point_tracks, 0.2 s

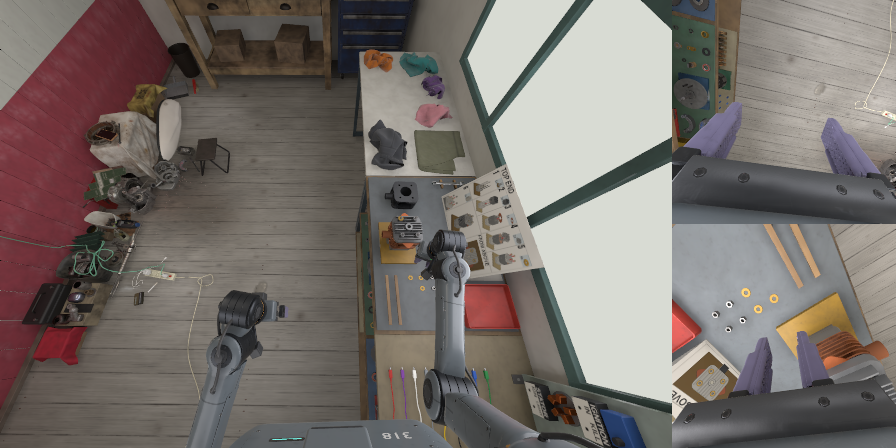R 316 135 816, 0 40 92, -93 -35 15, 31. L -203 266 669, 0 40 92, -100 2 -1, 94. Base. Head -2 66. Camera 1007, 0 -40 -92
0: (435.3, 250.8, 0.706)
1: (428.8, 262.8, 0.813)
2: (414.9, 257.5, 0.820)
10: (253.8, 310.1, 0.559)
11: (248.0, 312.5, 0.668)
12: (286.3, 311.4, 0.669)
base: (0.000, 0.000, 0.000)
head: (-0.027, 1.156)

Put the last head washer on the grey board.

0: (434.0, 235.1, 0.686)
1: (427.5, 250.0, 0.791)
2: (413.4, 244.2, 0.800)
10: (253.8, 309.9, 0.559)
11: (248.0, 312.3, 0.668)
12: (286.3, 311.2, 0.670)
